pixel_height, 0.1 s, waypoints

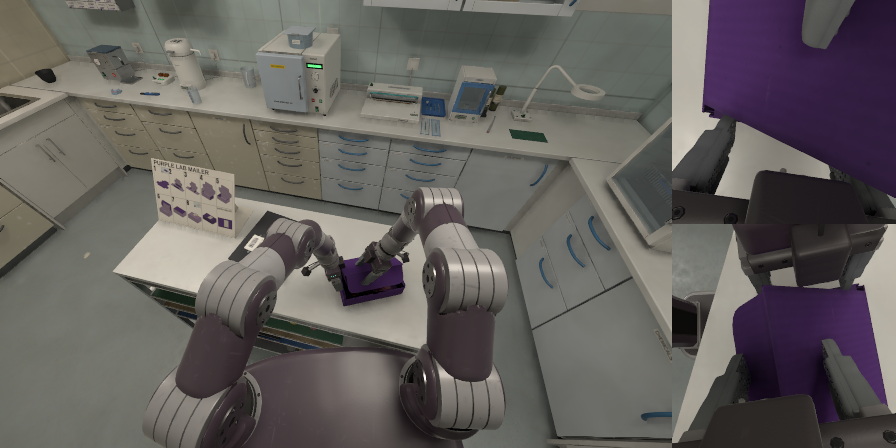R 96 804 439, -46 88 -10, -21 0 98, 67. L 2 871 456, 19 98 4, 21 0 -98, 84. Base. Camera 959, 0 77 64, 100 0 0

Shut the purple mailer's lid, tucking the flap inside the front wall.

R361271139501499501503 L335278077500500501501 B500500500
